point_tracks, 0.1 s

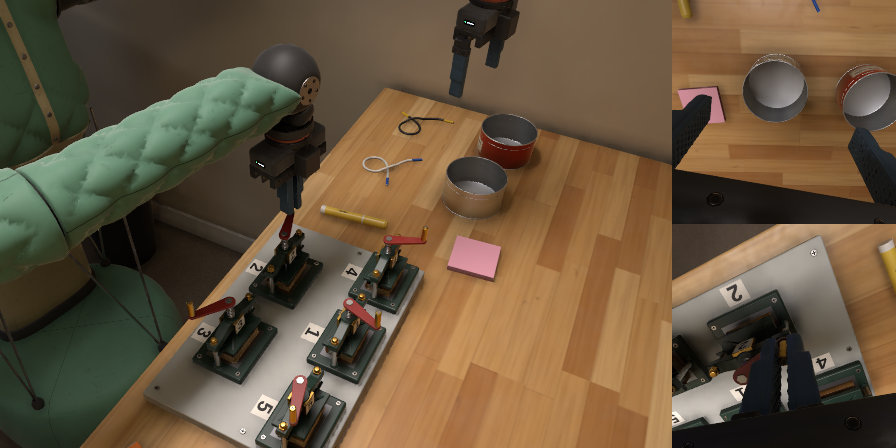R -68 -32 915, -2 73 69, 62 -53 58, 7. L 226 -244 989, -2 72 69, 62 -53 58, 110. Camera 744, 2 -73 -69
0: (287.1, 135.9, 0.833)
1: (283.7, 206.3, 0.908)
2: (295.7, 197.1, 0.923)
10: (488.6, 0.5, 0.906)
11: (493.1, 57.6, 1.026)
12: (454.0, 88.9, 0.951)

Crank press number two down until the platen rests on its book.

0: (298.8, 138.4, 0.828)
1: (295.9, 207.9, 0.905)
2: (304.8, 200.9, 0.917)
10: (488.5, 0.6, 0.906)
11: (493.1, 57.6, 1.026)
12: (454.0, 89.1, 0.951)
